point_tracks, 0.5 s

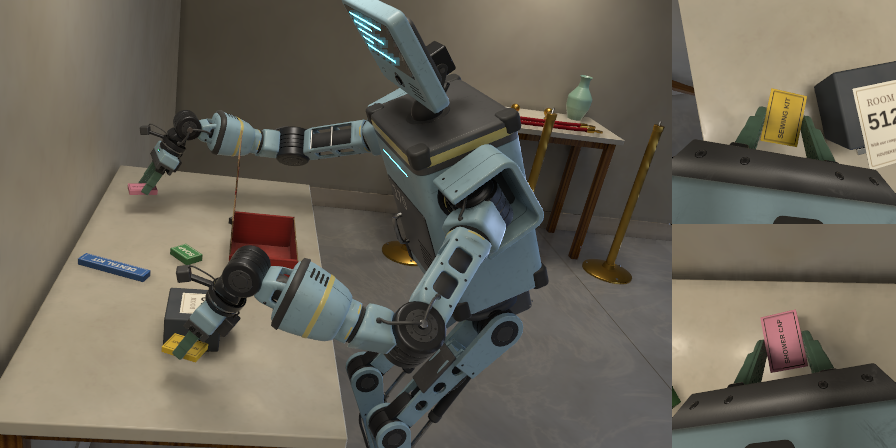R -531 -107 1866, -60 79 15, -36 -44 82, 49. L -274 221 1242, -58 67 45, 28 -35 89, 49. Base. Camera 1627, 15 -90 -41
0: (168.3, 150.0, 1.848)
1: (145.8, 189.6, 1.838)
2: (142.6, 179.9, 1.894)
10: (219.8, 302.2, 1.188)
11: (195.8, 333.1, 1.273)
12: (177.9, 352.2, 1.212)
base: (0.000, 0.000, 0.000)

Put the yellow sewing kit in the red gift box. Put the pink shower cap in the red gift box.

0: (168.3, 149.7, 1.848)
1: (145.7, 189.0, 1.839)
2: (142.7, 179.9, 1.893)
10: (227.4, 292.4, 1.198)
11: (202.6, 324.6, 1.281)
12: (186.9, 342.4, 1.223)
